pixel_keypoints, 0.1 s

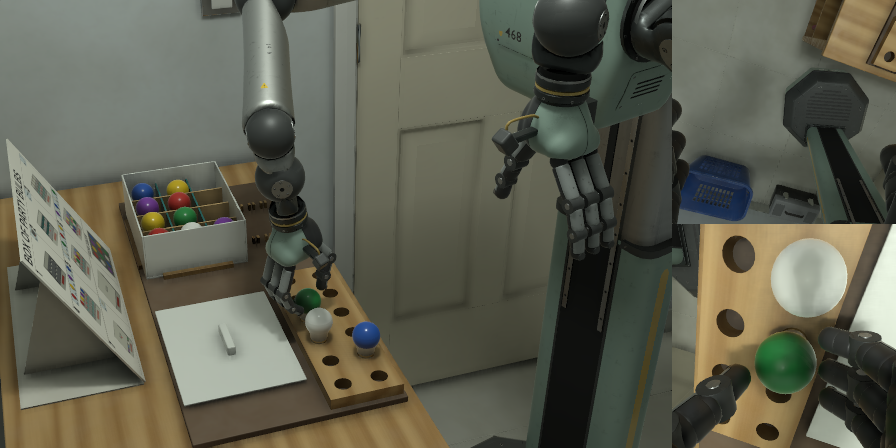R -51 112 1628, 15 79 59, -79 46 -41, 45, tips 0 -32 145, 23 31 146, 0 31 146, -23 31 146. L 246 -14 1140, 0 86 51, -55 -42 72, 126, tips 0 76 145, 23 -74 147, 0 -74 147, -23 -74 147. Base. Camera 1014, 0 -86 -51

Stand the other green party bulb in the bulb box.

R456519502485588502452618501t500500500i500499500m500501500r500499500 L719341500666444500753522500 B500500500
